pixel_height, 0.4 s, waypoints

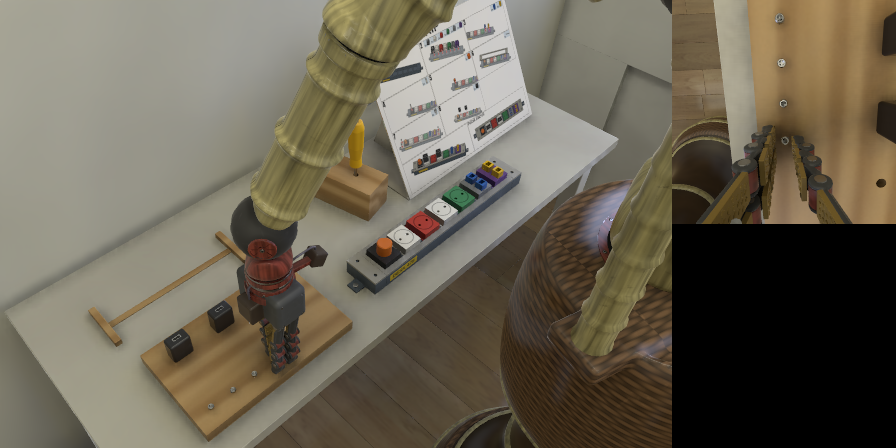R -87 837 535, 0 100 -1, -68 0 73, 18. Base. Camera 879, 0 72 69, 100 0 0

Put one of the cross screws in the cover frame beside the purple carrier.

R276351039500500501491 B500500500
